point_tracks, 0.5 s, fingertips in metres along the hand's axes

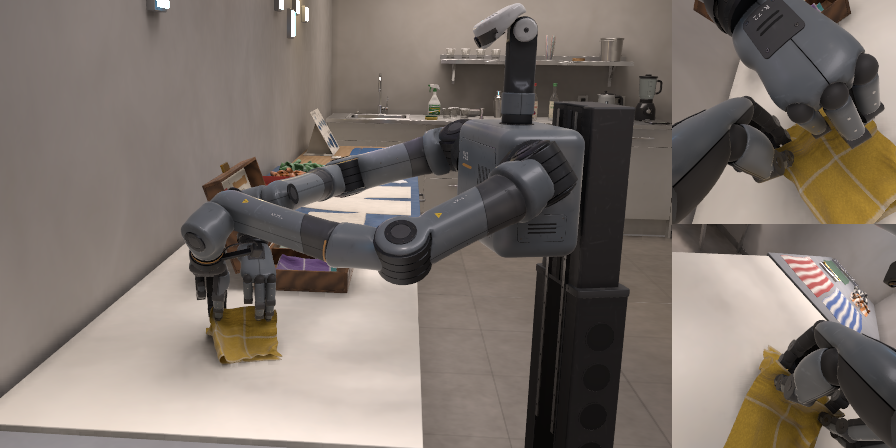R -142 174 1533, -2 98 20, 17 21 -96, 0, tips 17 43 121, 24 57 124, 6 56 123, -14 43 57. L -231 175 1519, -1 97 22, 17 22 -96, 0, tips 18 -43 121, 24 -58 124, 6 -56 123, -14 -43 57. Base. Camera 1415, 1 -98 -21
0: (263.1, 252.1, 1.509)
1: (262.6, 309.5, 1.543)
2: (263.4, 312.6, 1.524)
3 thumb: (0.017, 0.043, 0.121)
4 index: (0.024, 0.057, 0.124)
5 middle: (0.006, 0.056, 0.123)
6 ring: (-0.014, 0.043, 0.057)
10: (215.3, 253.1, 1.492)
11: (217.1, 314.0, 1.509)
12: (216.9, 310.6, 1.528)
13 thumb: (0.018, -0.043, 0.121)
14 index: (0.024, -0.058, 0.124)
15 middle: (0.006, -0.056, 0.123)
16 ring: (-0.014, -0.043, 0.057)
base: (0.000, 0.000, 0.000)

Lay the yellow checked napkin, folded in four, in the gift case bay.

0: (266.0, 215.6, 1.493)
1: (265.6, 274.4, 1.527)
2: (266.4, 277.2, 1.508)
3 thumb: (0.019, 0.061, 0.113)
4 index: (0.023, 0.045, 0.120)
5 middle: (0.006, 0.045, 0.119)
6 ring: (-0.013, 0.043, 0.057)
10: (217.7, 215.8, 1.475)
11: (219.6, 277.9, 1.492)
12: (219.4, 274.9, 1.512)
13 thumb: (0.019, -0.060, 0.113)
14 index: (0.023, -0.045, 0.120)
15 middle: (0.006, -0.046, 0.119)
16 ring: (-0.013, -0.043, 0.057)
